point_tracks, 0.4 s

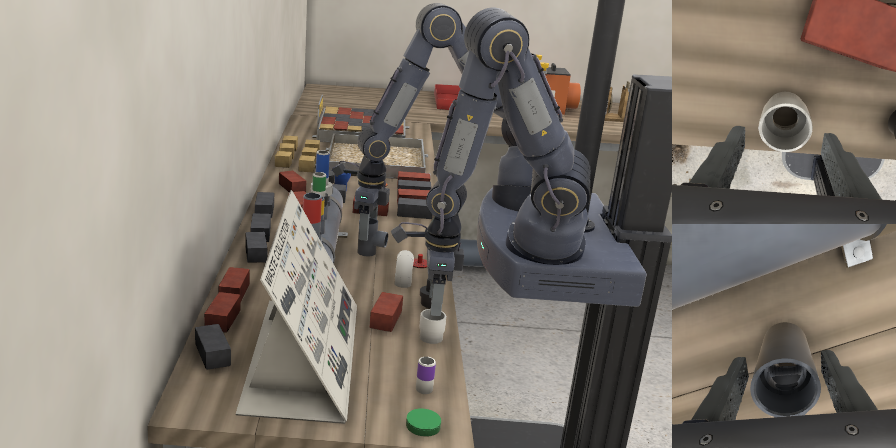R 79 15 2051, -5 92 39, 32 -35 88, 62. L 201 155 1663, -5 92 39, 8 -38 92, 65. Base. Camera 859, 5 -92 -38
0: (370.0, 183.9, 2.005)
1: (362.2, 235.1, 2.015)
2: (371.4, 223.3, 2.087)
10: (440.4, 245.6, 1.616)
11: (433.7, 290.1, 1.702)
12: (435.2, 309.7, 1.624)
base: (0.000, 0.000, 0.000)

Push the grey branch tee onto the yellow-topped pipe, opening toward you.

0: (370.0, 187.4, 2.009)
1: (364.5, 235.6, 2.037)
2: (369.2, 229.6, 2.073)
10: (440.5, 245.6, 1.617)
11: (433.8, 290.2, 1.702)
12: (435.3, 309.8, 1.624)
